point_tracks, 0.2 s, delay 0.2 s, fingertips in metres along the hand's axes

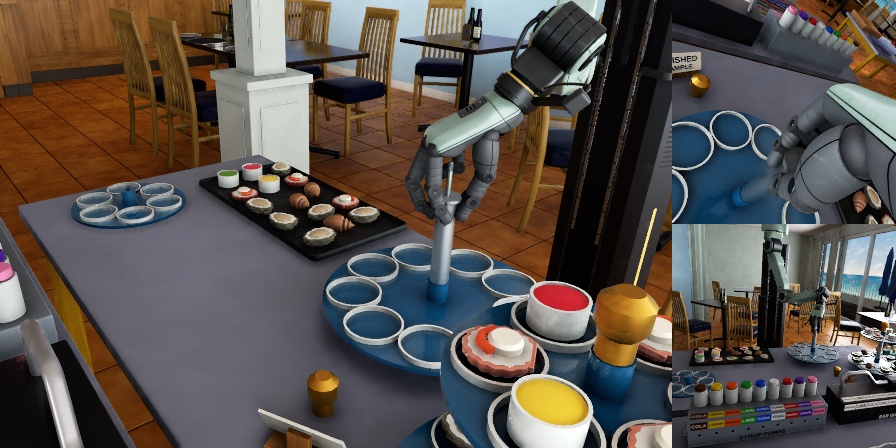R 162 -19 795, -2 91 42, -100 -3 2, 11, tips 17 44 148, 30 66 149, 7 83 150, -14 51 68. Base. Camera 517, 1 -90 -43
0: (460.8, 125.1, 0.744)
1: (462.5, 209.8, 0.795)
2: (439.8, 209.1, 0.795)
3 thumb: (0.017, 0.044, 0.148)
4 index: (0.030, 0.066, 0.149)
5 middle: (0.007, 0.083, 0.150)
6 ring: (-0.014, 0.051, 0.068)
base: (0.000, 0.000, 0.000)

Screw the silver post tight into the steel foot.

0: (461.0, 123.5, 0.748)
1: (459.2, 207.9, 0.798)
2: (444.8, 207.2, 0.800)
3 thumb: (0.025, 0.078, 0.132)
4 index: (0.027, 0.051, 0.143)
5 middle: (0.007, 0.061, 0.142)
6 ring: (-0.014, 0.052, 0.068)
